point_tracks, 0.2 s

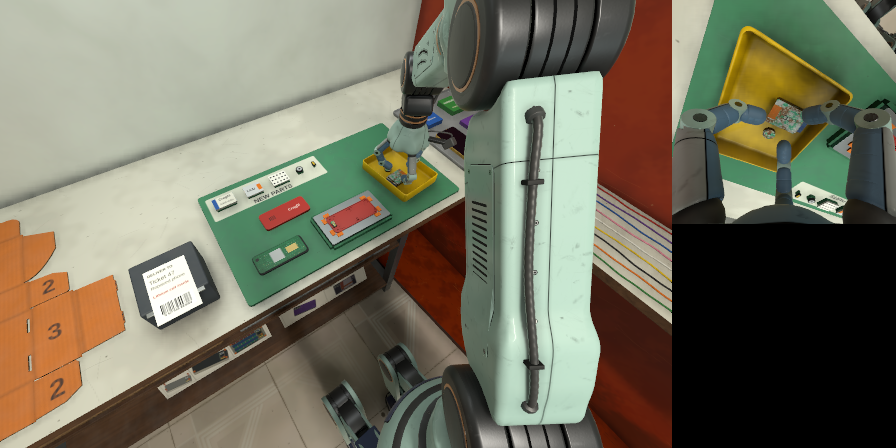R 164 -133 772, 0 59 81, -78 50 -37, 44, tips 0 -30 133, 26 15 133, -26 15 133. Base. Camera 1384, 0 -59 -81
0: (408.7, 131.1, 0.676)
1: (408.4, 165.1, 0.784)
2: (390.6, 176.2, 0.761)
3: (0.000, -0.030, 0.133)
4: (0.026, 0.015, 0.133)
5: (-0.026, 0.015, 0.133)
base: (0.000, 0.000, 0.000)

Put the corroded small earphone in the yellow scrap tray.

0: (408.8, 129.1, 0.670)
1: (406.0, 165.2, 0.775)
2: (393.2, 173.2, 0.759)
3: (0.000, -0.017, 0.133)
4: (0.015, 0.009, 0.133)
5: (-0.015, 0.009, 0.133)
